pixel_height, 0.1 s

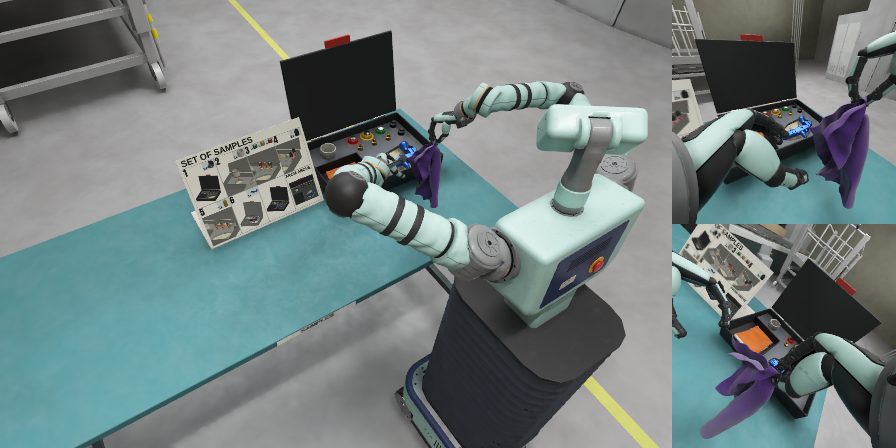R 297 883 1116, -14 98 -13, -65 1 76, 0, tips 13 35 103, 17 47 105, 4 46 104. L 180 928 1043, 67 69 27, 38 0 -92, 49, tips 13 -8 104, 18 -70 105, 3 -70 105. Base. Camera 1180, 0 75 66, 100 0 0

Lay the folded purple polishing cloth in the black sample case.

R435140296t500503499i500496499m500499500 L399162266498499506499t500500500i500500500m500500500 B500500500
